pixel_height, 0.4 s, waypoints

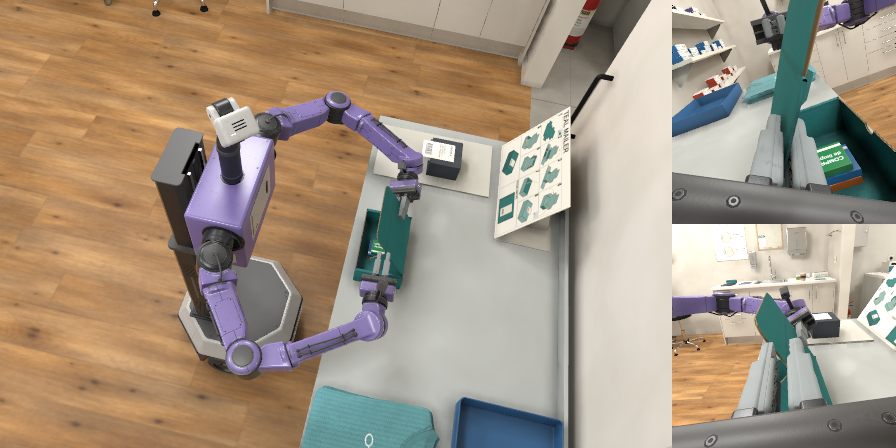R 231 1399 756, 21 0 98, 97 -12 -21, 13. L 300 1485 956, -25 4 -97, -83 51 23, 9. Base. Camera 1630, 6 85 52, 100 -7 0

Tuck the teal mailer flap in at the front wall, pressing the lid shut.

R383232241500500496500 L395215138496500485491 B500500500
